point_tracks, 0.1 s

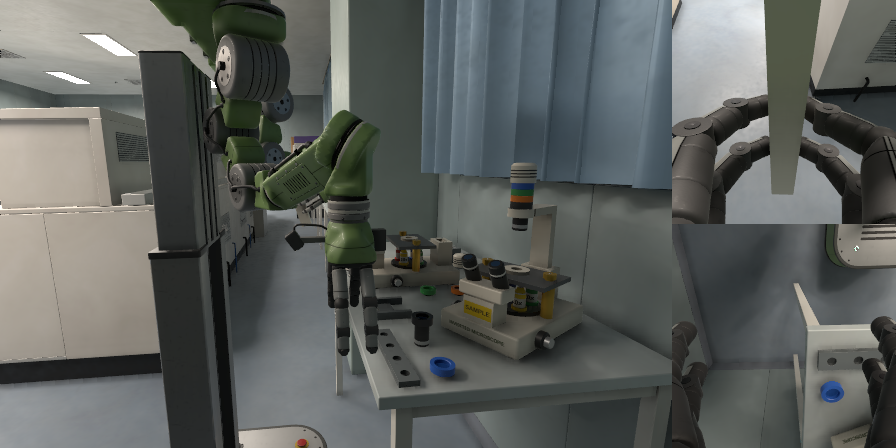R 20 141 525, 1 99 17, -10 -17 98, 126, tips 18 -74 147, 18 74 147, -18 74 147, -18 -74 147. L -140 -73 1494, -85 50 17, 6 -24 97, 15, tips 18 16 146, 18 -15 146, -18 -15 145, -18 16 145. Base. Camera 1195, -2 -99 -17
0: (348.0, 238.8, 0.504)
1: (356.7, 342.0, 0.453)
2: (342.5, 298.9, 0.596)
3: (0.018, -0.074, 0.147)
4: (0.018, 0.074, 0.147)
5: (-0.018, 0.074, 0.147)
6: (-0.018, -0.074, 0.147)
10: (326.0, 191.4, 1.473)
11: (302.7, 205.1, 1.511)
12: (301.5, 206.7, 1.477)
13: (0.018, 0.016, 0.146)
14: (0.018, -0.015, 0.146)
15: (-0.018, -0.015, 0.145)
16: (-0.018, 0.016, 0.145)
base: (0.000, 0.000, 0.000)

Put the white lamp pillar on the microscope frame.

0: (347.9, 238.6, 0.504)
1: (356.7, 341.8, 0.453)
2: (342.5, 298.7, 0.596)
10: (336.9, 191.2, 1.439)
11: (316.5, 209.3, 1.483)
12: (315.9, 210.8, 1.464)
13: (0.018, -0.016, 0.127)
14: (0.018, 0.029, 0.116)
15: (-0.018, 0.029, 0.116)
16: (-0.018, -0.026, 0.118)
